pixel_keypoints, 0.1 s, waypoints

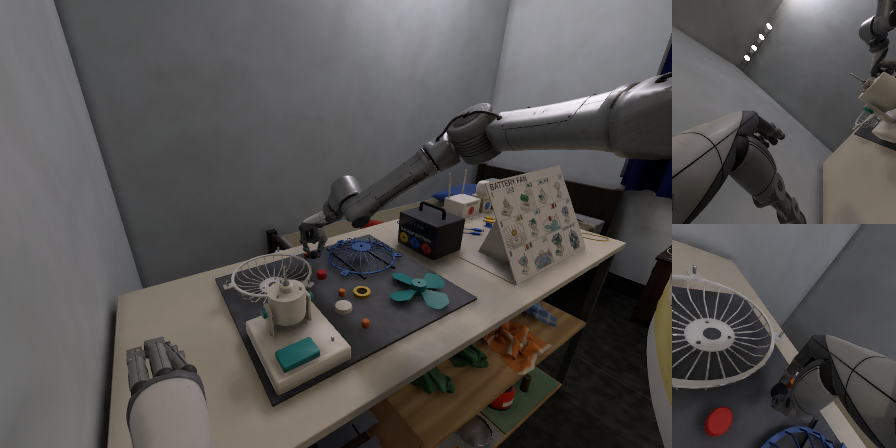R -71 89 952, 1 92 40, -88 -18 44, 6, tips 16 35 134, 17 67 135, 7 48 74, -11 43 65. L -212 221 380, -59 33 74, 25 94 -23, 104, tips 9 10 133, 25 -112 135, 7 -113 135, -11 -113 131. Base. Camera 507, -1 -92 -39

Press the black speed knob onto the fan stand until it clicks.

R477487481481541484476539480t505540480i508462479m500500498r500501498 L353780500336844500325686500m500500500 B500500500
